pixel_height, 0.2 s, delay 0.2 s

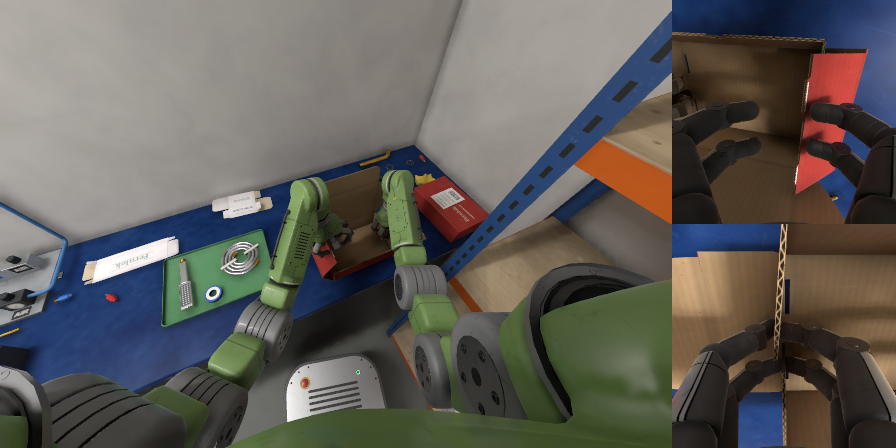R 188 720 476, 2 100 -5, -90 -1 -43, 0, tips 18 -11 148, 18 2 138, -18 6 140, -18 -8 140. L -7 631 374, 22 97 4, -88 22 -43, 40, tips 18 28 131, 18 -28 131, -18 -28 131, -18 28 131. Base. Head -10 54. Camera 752, 0 81 59, 100 0 0

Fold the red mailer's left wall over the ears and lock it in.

R384233032500500500500t500519491i500485491m500489495r500512495 L312260114501498475499t500501500i500500499m500499500r500500500 B500500500
